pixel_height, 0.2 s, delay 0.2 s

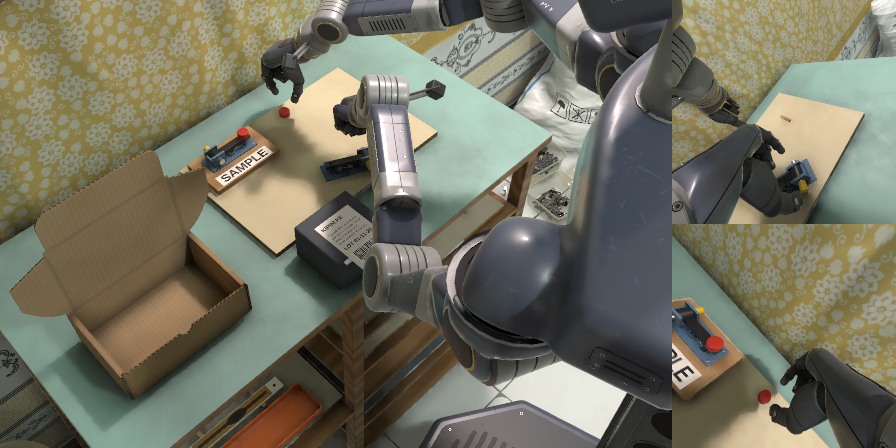R -130 993 1146, 0 100 0, -85 0 53, 17, tips 15 24 124, 15 70 125, 7 43 74, -10 40 66, -21 39 60. L 27 986 997, 0 100 0, 32 0 -95, 39, tips 15 -10 124, 15 -84 125, 6 -44 74, -10 -40 66, -21 -39 60. Base. Camera 1056, -2 77 63, 100 3 0

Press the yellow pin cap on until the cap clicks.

R284097052500501500501t500500500i500500500m500500500l500500500 L366144062500500500501t500500500i500499500m500500500l500500500
